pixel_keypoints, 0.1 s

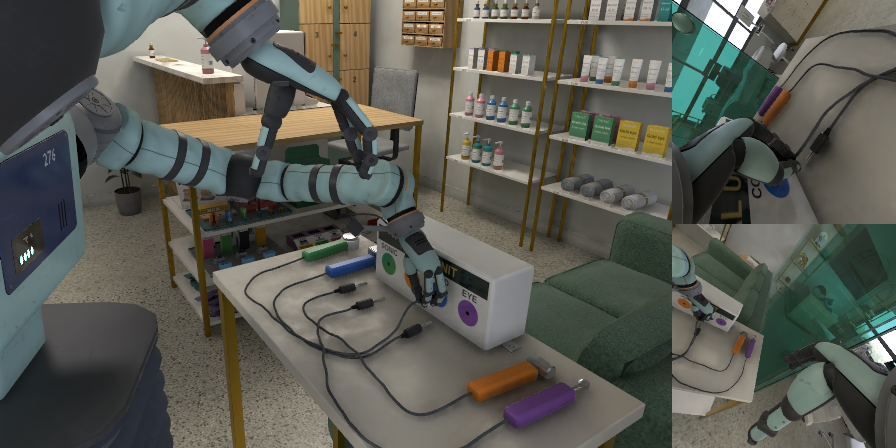R -24 -55 492, 0 93 38, 100 -3 8, 81, tips 13 -10 103, 18 89 104, 3 90 105. L 150 126 887, 12 89 44, -53 -32 78, 3, tips 16 -32 104, 17 -45 105, 3 -51 106. Camera 503, 0 -93 -38

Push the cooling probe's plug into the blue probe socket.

R472209500421413500527410500 L584515499576598512597618486t496521500i501478500m500486499
